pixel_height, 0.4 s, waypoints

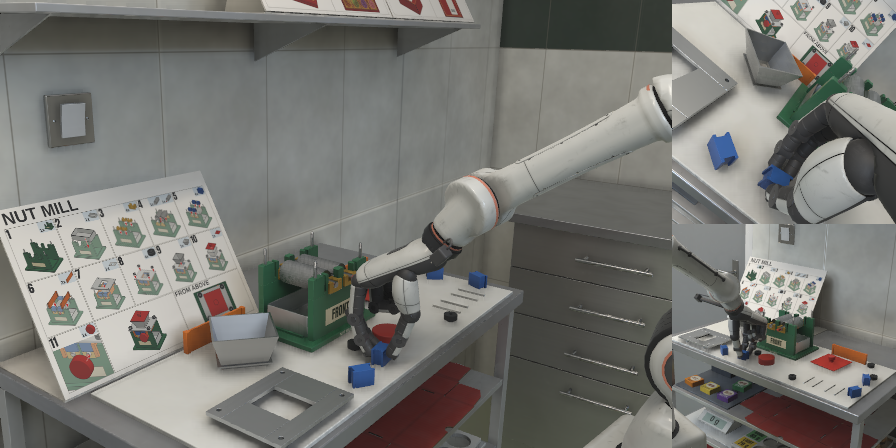R 84 490 1021, -1 100 1, -88 -2 48, 16, tips 21 49 176, 34 86 178, 9 86 178, -14 57 90, -30 56 81. Base. Camera 530, 0 27 96, 100 -2 0

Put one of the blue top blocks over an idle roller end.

R378311095499501498485t501518495i499491497m499492497r500501495l501501496 B500500500
